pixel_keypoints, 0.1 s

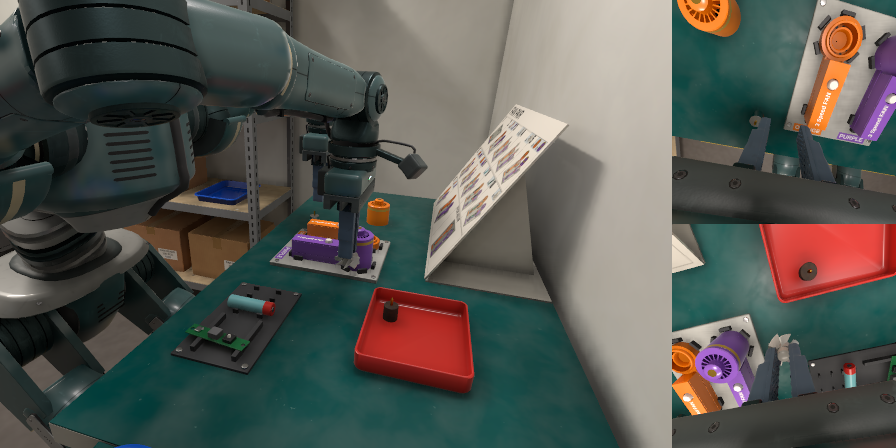R 17 33 547, -5 93 37, -27 34 -90, 13. L -29 -64 758, -5 93 37, -27 34 -90, 32. Base. Camera 1114, 4 -93 -37

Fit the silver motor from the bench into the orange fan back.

R516412500513527496508538503 L480374556475464551483453555 B500500500
